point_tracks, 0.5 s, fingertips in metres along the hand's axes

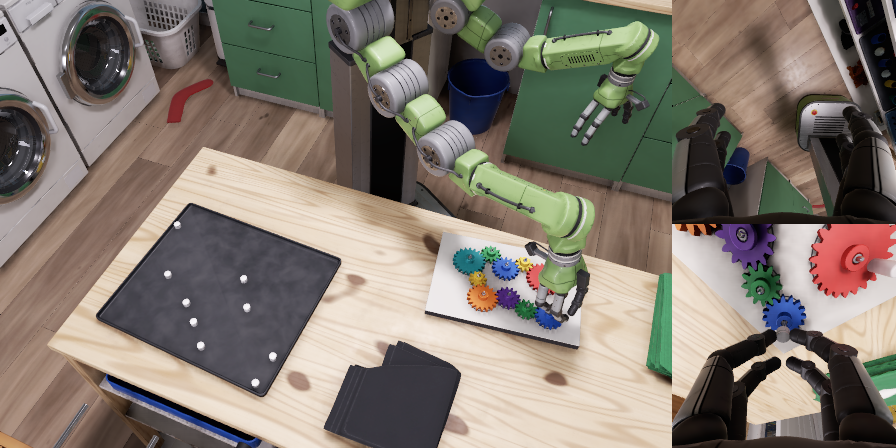R 469 177 1203, 20 76 62, 79 -50 36, 12, tips 18 -15 146, 18 14 147, -18 9 146, -18 -11 145. L 697 -258 1518, 4 62 78, -85 43 -30, 126, tips 18 74 147, 18 -74 147, -18 -74 147, -18 74 147. Base. Camera 1148, -4 -62 -78
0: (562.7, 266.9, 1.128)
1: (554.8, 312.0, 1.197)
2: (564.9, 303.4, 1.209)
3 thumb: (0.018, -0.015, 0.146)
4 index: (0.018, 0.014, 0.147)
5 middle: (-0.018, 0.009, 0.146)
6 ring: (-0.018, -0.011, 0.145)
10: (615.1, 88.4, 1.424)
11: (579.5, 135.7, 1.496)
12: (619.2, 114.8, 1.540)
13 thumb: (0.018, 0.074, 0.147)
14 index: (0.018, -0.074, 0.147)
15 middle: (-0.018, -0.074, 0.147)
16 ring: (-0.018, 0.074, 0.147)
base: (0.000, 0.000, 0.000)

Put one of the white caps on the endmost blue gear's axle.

0: (560.7, 269.9, 1.138)
1: (554.9, 312.9, 1.210)
2: (561.0, 307.6, 1.217)
3 thumb: (0.018, -0.013, 0.146)
4 index: (0.018, 0.010, 0.146)
6 ring: (-0.018, -0.012, 0.145)
10: (615.1, 88.4, 1.424)
11: (579.6, 135.8, 1.496)
12: (619.3, 114.8, 1.540)
